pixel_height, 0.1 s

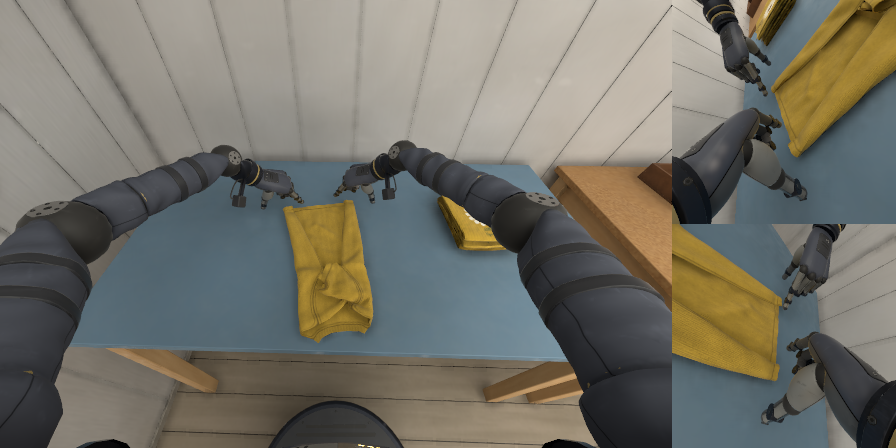R 56 529 589, -1 97 26, -98 -6 20, 71, tips 15 -12 123, 15 105 124, 6 43 75, -10 40 66, -21 39 59. L -162 531 562, -5 97 26, -98 1 -21, 71, tips 15 12 123, 15 -104 124, 6 -43 75, -10 -40 66, -21 -39 60. Base. Head 0 48. Camera 579, 0 74 67, 100 0 0

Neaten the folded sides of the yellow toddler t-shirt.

R355198043500498496499t500500500i500500500m500500500r500500500l500499500 L280204041499502502499t500500500i500498499m500500501r500500500l500500500 E500500
